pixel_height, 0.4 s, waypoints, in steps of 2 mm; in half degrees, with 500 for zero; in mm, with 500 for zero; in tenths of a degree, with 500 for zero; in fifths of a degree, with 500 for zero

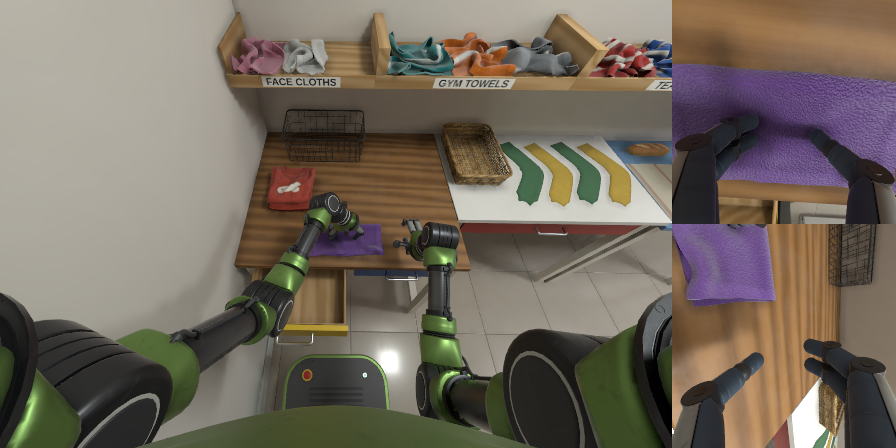R 247 767 457, -9 62 78, 1 -78 62, 43, tips 0 -31 146, 12 30 147, -12 30 147. L 36 849 486, 0 100 8, 100 0 -2, 56, tips 0 37 145, 12 -36 147, -12 -36 146. Base. Head 0 57. Camera 1640, 0 84 54, 100 0 0

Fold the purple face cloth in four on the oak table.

R406231436499499500499t500500500i500500500m500500500 L344237393500501500491t500495500i500505500m500505501 B501500500 E500500
